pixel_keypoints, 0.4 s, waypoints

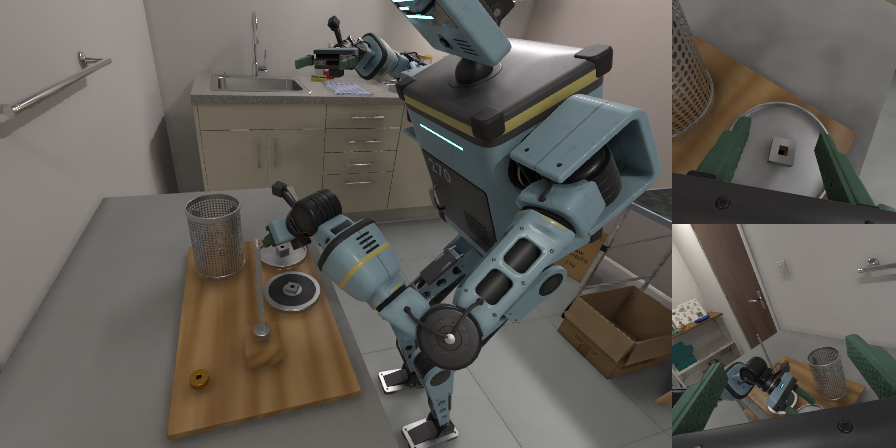R -39 -395 852, -40 51 -76, -91 -19 36, 110. L -133 33 823, -47 27 84, 80 -28 54, 60. Base. Camera 533, 7 -85 -52

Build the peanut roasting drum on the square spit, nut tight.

L464513518459524516431539517
